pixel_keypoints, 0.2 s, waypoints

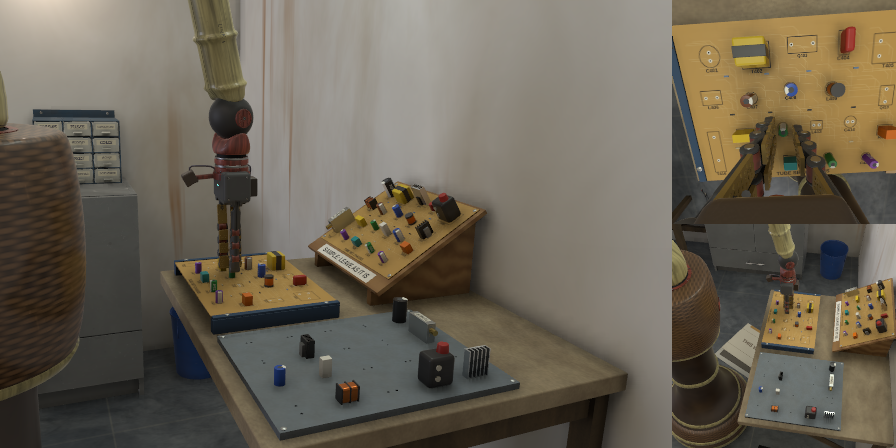R -204 71 1223, -3 97 23, 40 22 -89, 22. Camera 412, 4 -97 -23

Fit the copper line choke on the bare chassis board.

R399448485395534488402543483
